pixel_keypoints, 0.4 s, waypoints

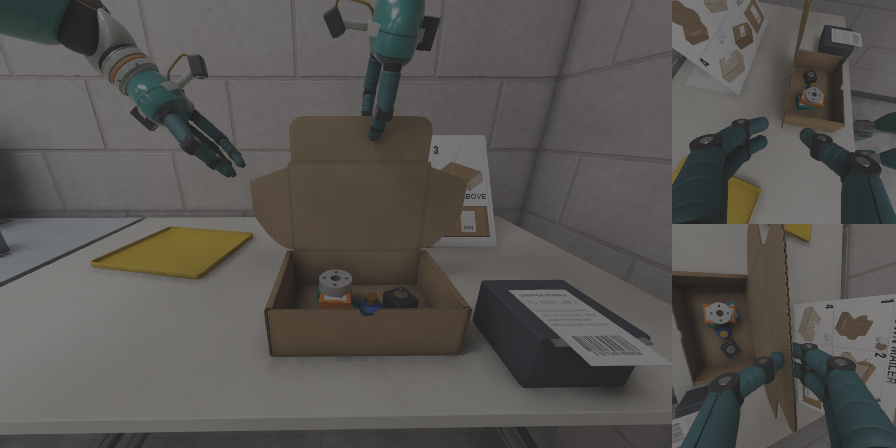R 57 -142 369, -10 70 70, 1 -71 71, 0, tips 0 -7 144, 12 7 146, -12 7 146. L -169 -91 387, 64 69 33, 14 32 -94, 34, tips 0 26 145, 12 -25 146, -12 -26 147. Base. Camera 275, 0 -94 -35

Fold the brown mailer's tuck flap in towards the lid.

R568221371539368471537353458t500529481i500475486m500477487 L324313500387415493396409505t500500500i500500500m500500499 B500500500
